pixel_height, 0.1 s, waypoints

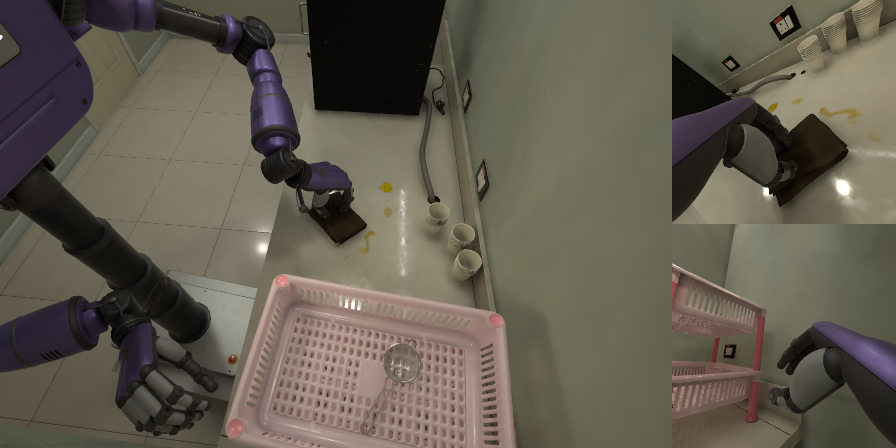R -323 868 101, 80 45 -40, 8 -74 -66, 50, tips 26 44 218, 37 120 220, 7 120 219, -22 121 213, -48 125 191. L -21 990 731, 2 100 2, -85 3 -52, 34, tips 26 -51 217, 41 -111 220, 11 -111 219, -17 -71 113, -37 -69 102. Camera 1031, -1 83 56, 100 1 0

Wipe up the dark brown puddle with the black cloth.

R203394163500499500501t500500500i500500499r500500500l500500500 L331206056500500500501t500501501i500500500m500500500r500500500l501500500
